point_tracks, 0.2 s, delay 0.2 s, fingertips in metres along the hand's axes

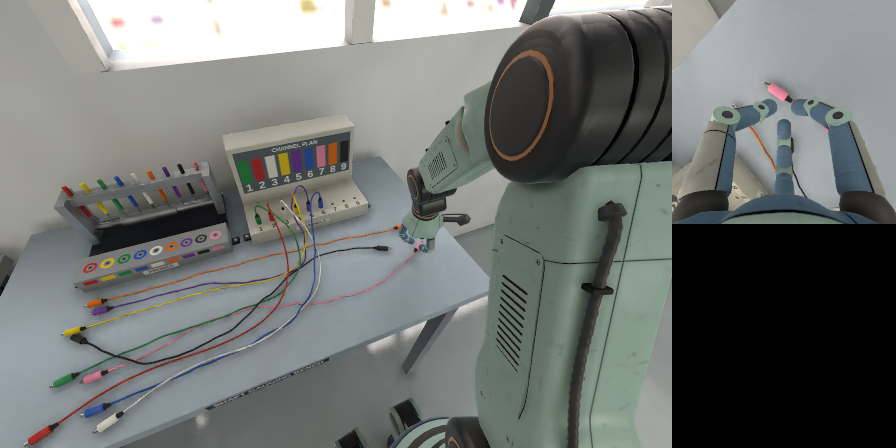R 225 45 744, 16 50 85, -61 73 -32, 20, tips 0 -18 146, 15 9 147, -15 9 146. Base. Camera 631, 0 -69 -73
0: (422.6, 216.4, 0.642)
1: (421.4, 234.1, 0.750)
2: (414.0, 245.0, 0.738)
3 thumb: (0.000, -0.018, 0.146)
4 index: (0.015, 0.009, 0.147)
5 middle: (-0.015, 0.009, 0.146)
base: (0.000, 0.000, 0.000)

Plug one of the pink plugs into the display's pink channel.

0: (423.4, 218.6, 0.668)
1: (421.8, 236.8, 0.775)
2: (414.5, 247.2, 0.761)
3 thumb: (0.000, -0.018, 0.147)
4 index: (0.016, 0.010, 0.147)
5 middle: (-0.016, 0.009, 0.147)
